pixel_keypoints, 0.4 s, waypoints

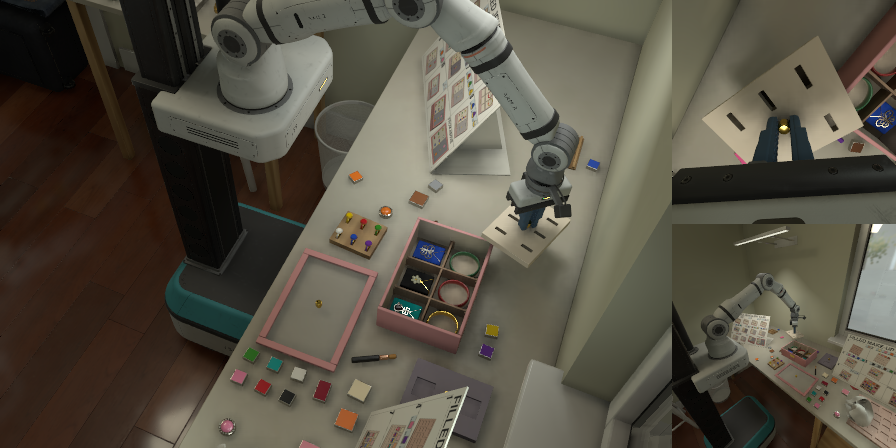R 394 -4 1443, 0 60 80, -95 24 -18, 13. Base. Camera 1279, 0 -60 -80

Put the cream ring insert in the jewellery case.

R666453496660510493651507499 B500500500
